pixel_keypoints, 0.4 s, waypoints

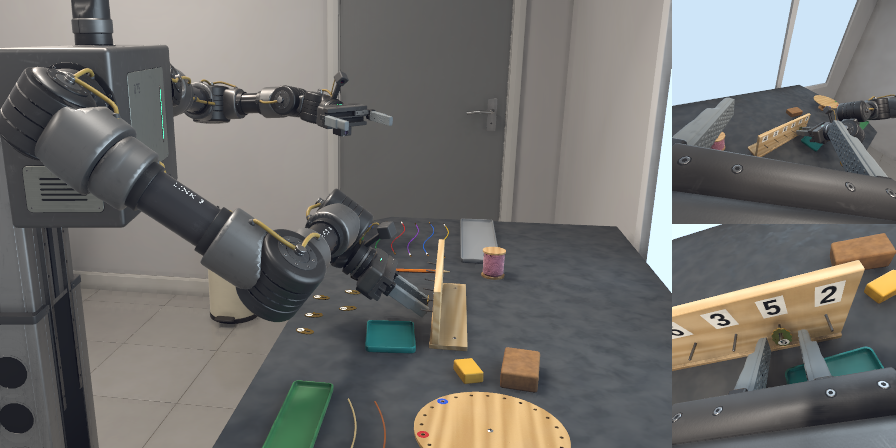R 153 144 1201, 81 58 2, -17 27 -95, 33. L 67 -225 1488, 55 29 -78, -83 17 -53, 110. Camera 515, 0 -96 -27

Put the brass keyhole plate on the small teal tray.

R530558500584611493583622507 L500335500
